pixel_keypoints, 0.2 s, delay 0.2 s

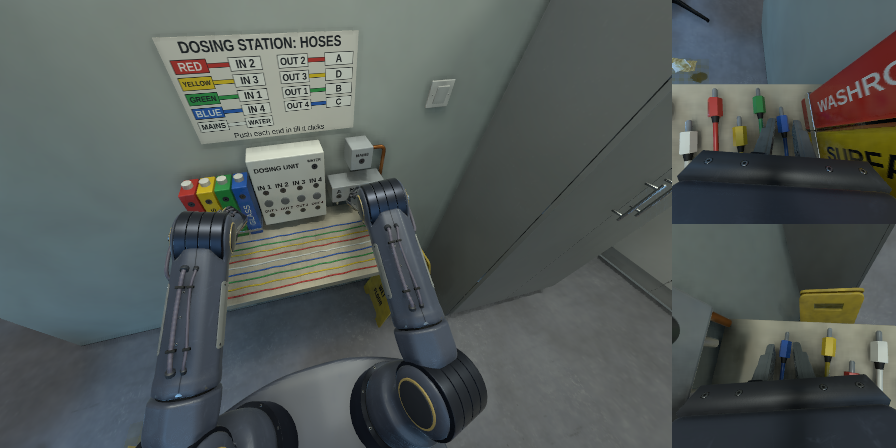R 176 -35 970, 43 23 87, 44 79 -43, 24. L -455 82 861, -58 43 69, -4 -86 50, 24. Base. Camera 706, 0 -68 -73

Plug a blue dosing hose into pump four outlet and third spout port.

R531474501538484496540490506 L389513502382528495381534509 B500500500
